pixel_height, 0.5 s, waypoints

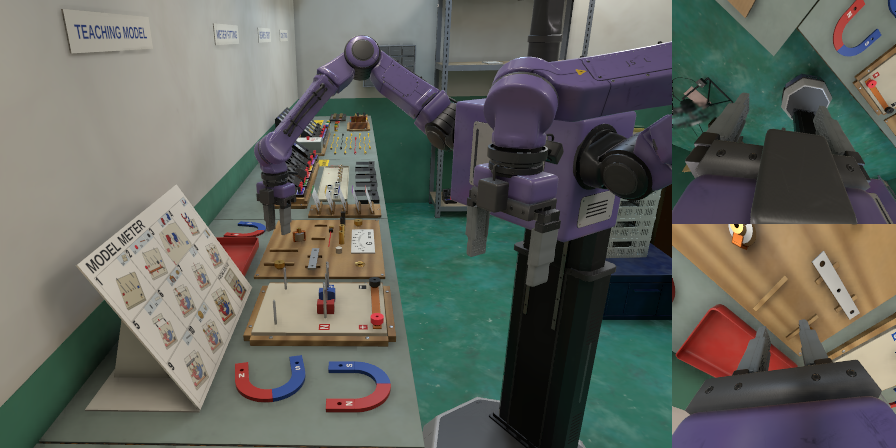R -164 470 1228, 0 100 -1, 83 -1 -56, 42. L 218 281 598, 0 100 0, -49 0 87, 94. Base. Camera 558, -1 35 94, 100 2 0

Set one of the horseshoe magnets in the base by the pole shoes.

R254220041501546500500 L504259277 B500500500
